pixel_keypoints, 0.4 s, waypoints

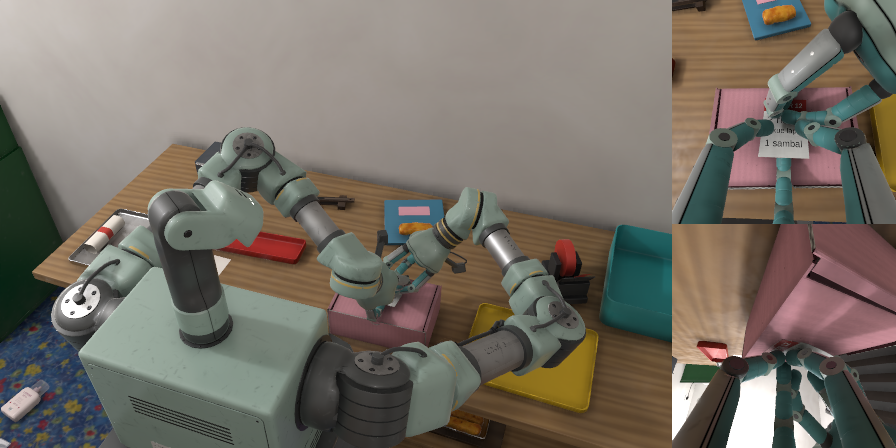R 111 120 1302, -66 62 43, -30 32 -90, 3, tips 0 -8 145, 8 6 146, -10 5 147. L 95 137 1268, 26 23 94, 93 -32 -18, 32, tips 0 23 146, 19 -11 147, -23 -13 146. Base. Camera 1017, -5 -77 -64

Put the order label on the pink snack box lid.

R594535501554583504551591498t500491504i504499502m500500500 L519586479546599480519611479t500500500i500500500m496498501 B500500500
